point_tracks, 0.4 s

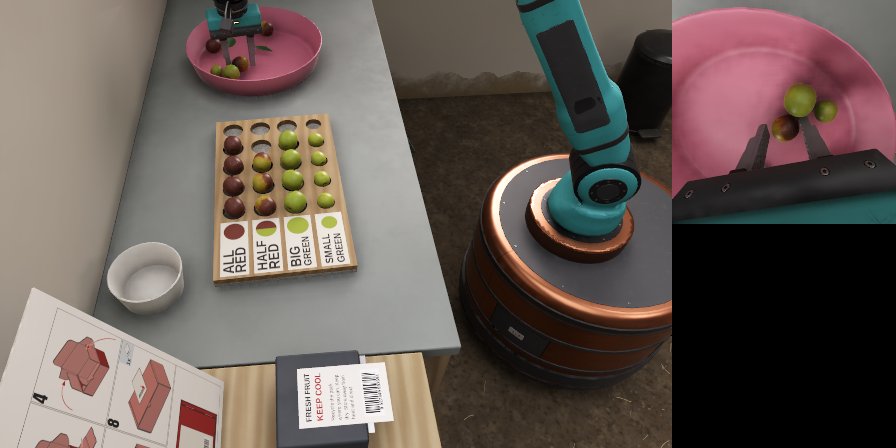R -217 -371 1211, 0 64 77, -97 19 -16, 43. Camera 721, 0 -64 -77
0: (231.5, 9.9, 1.119)
1: (253.2, 58.0, 1.215)
2: (225.7, 62.0, 1.206)

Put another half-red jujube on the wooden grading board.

0: (231.7, 10.7, 1.120)
1: (252.7, 58.8, 1.217)
2: (226.5, 62.5, 1.208)
